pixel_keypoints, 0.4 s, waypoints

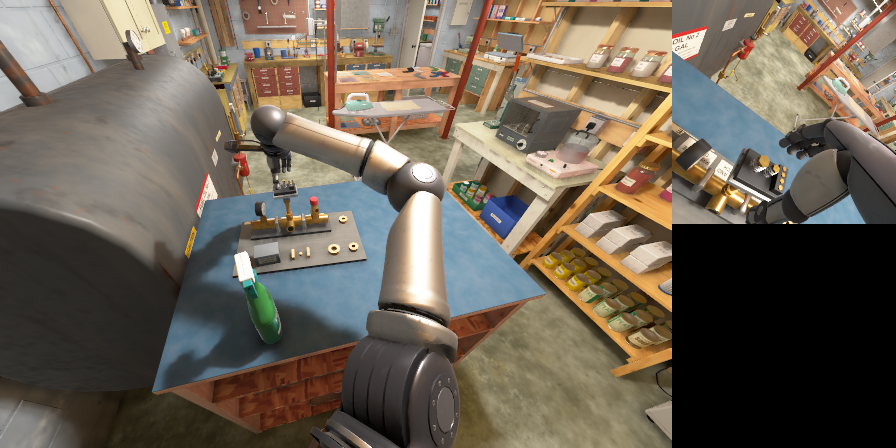R -156 -128 635, -10 72 68, -1 -69 73, 68, tips 9 -1 104, 18 78 106, 4 81 106, -10 84 103. Base. Head -57 43. Camera 576, 0 -73 -69

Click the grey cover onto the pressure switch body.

R446396442431475424435442440t503499500i500501500m500500499r500497500 B500500500 E501500
